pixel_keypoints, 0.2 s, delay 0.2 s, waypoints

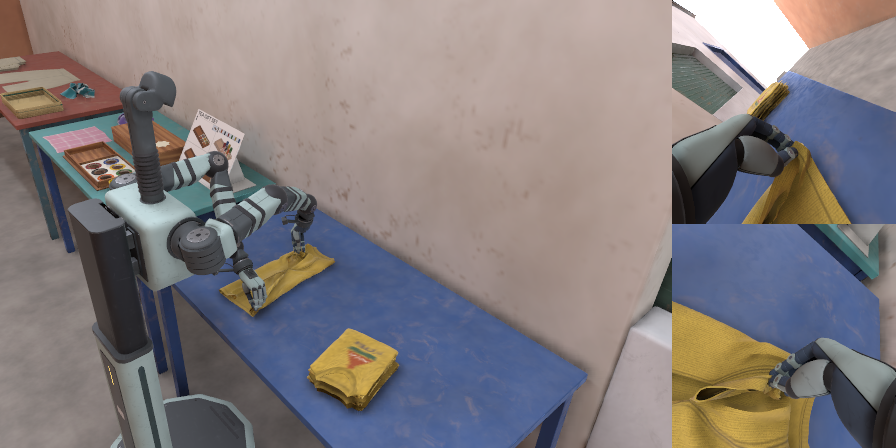R -140 97 2008, 3 99 11, -35 -9 93, 0, tips 13 35 104, 19 43 106, 3 40 106, -11 39 102. L -257 259 1740, 10 97 24, -69 -10 72, 0, tips 17 -40 101, 19 -51 106, 7 -44 105, -10 -40 102. Base. Camera 1151, 2 -86 -51

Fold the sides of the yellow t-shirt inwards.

R460489500462539500460537500t507539473i495473484m501487492r500500500 L409565506415618503418619502t502471480i497528486m498510494r500499500 B500500500
